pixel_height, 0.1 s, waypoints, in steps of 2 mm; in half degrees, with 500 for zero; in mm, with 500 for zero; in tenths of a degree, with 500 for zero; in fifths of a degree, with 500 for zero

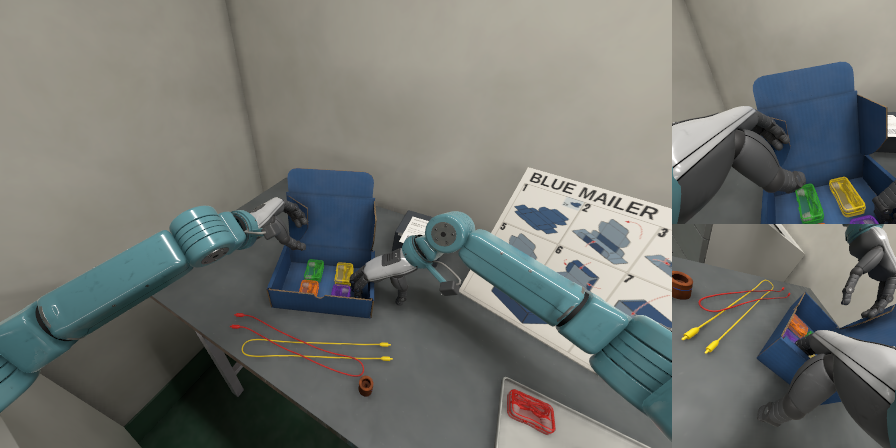R 94 494 364, 1 100 1, -98 1 19, 73, tips 15 3 124, 21 90 125, 4 91 125. L -76 371 439, 56 79 25, 7 26 -96, 48, tips 15 -15 124, 21 -78 125, 4 -78 126. Base. Head 0 38. Camera 1312, 0 62 78, 100 0 0

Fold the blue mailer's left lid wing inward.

R378303398496500494508t500500500i500498500m497518501 L293238477500500500489t500493499i500504500m500503499 B500500500 E499500
